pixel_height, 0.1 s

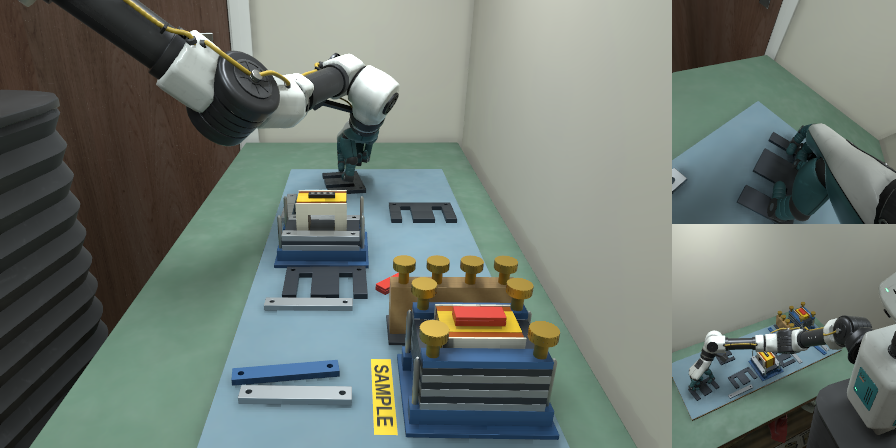R 10 372 1051, -14 99 -2, -13 0 99, 25, tips 16 19 107, 17 75 108, 7 44 74, -10 40 67, -21 39 60. Base. Camera 398, -1 41 91, 100 1 0

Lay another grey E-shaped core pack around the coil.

R342178023500500500501t500500500i499500500m500500500r500500500l500500500 B500500500
